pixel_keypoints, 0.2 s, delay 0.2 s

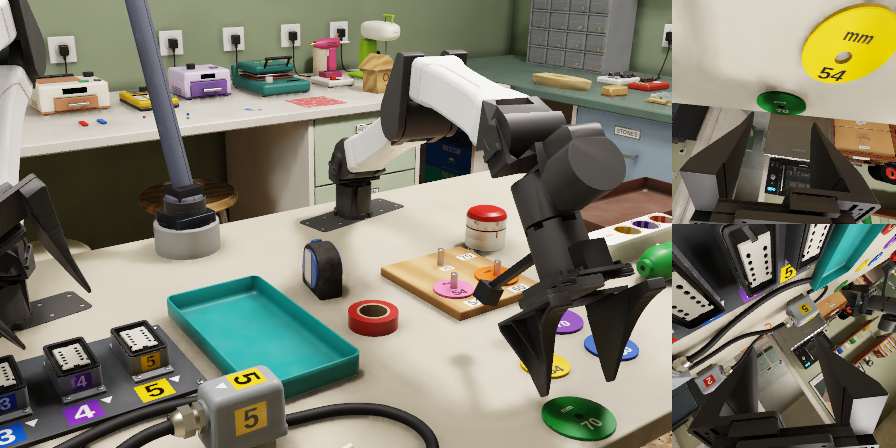R -272 82 693, 76 63 -16, 62 -63 46, 75. L 235 150 718, 22 93 -30, 94 -12 32, 75. Camera 422, 0 -94 -34

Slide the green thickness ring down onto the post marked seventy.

L700560499775718496698744499
